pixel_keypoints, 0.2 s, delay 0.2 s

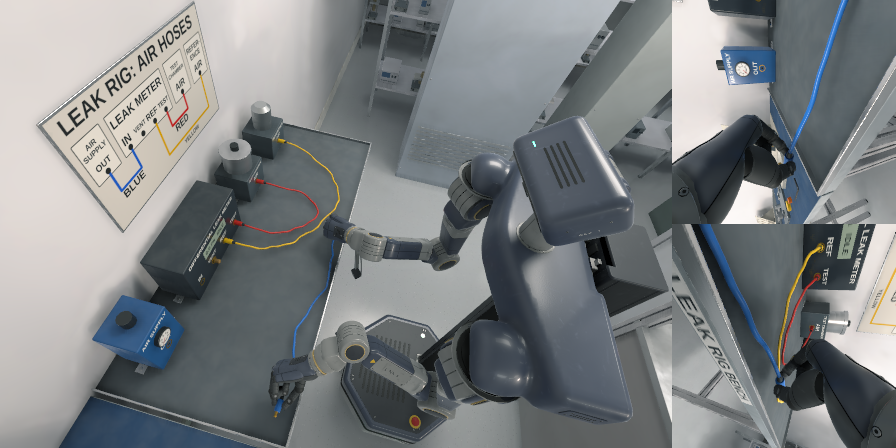R 4 9 1114, 8 -23 97, -98 -19 4, 0, tips 15 37 124, 15 60 127, 7 44 64, -10 41 57, -22 41 52. L -131 417 771, -31 95 9, 94 32 -13, 3, tips 16 -34 124, 17 -59 126, 7 -45 63, -11 -43 55, -22 -42 51. Base. Camera 943, 9 -58 -81

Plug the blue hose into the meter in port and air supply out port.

R498525448495509454492510452t502513496i503483494m500501498r499501498l500500500 L457689489435755494430748496t502485495i502515494m500500500r500500500l501501501 B500500500
